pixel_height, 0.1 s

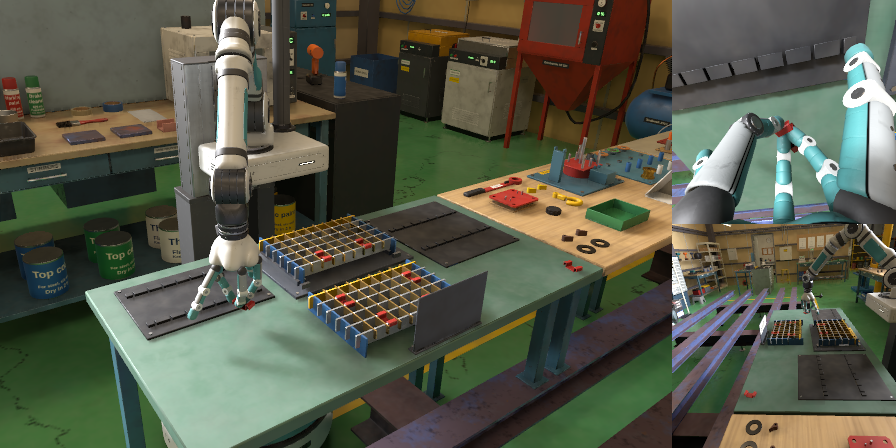R -189 651 1046, 1 100 0, 88 0 -47, 8, tips 0 -13 147, 98 -32 141, 7 9 147, -7 9 147, -101 -33 139. Base. Camera 703, 1 41 91, 100 -3 0

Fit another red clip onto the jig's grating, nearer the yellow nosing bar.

R237293059500501501492t500505497i500500500m498497498r503496498l499500500 B500500500
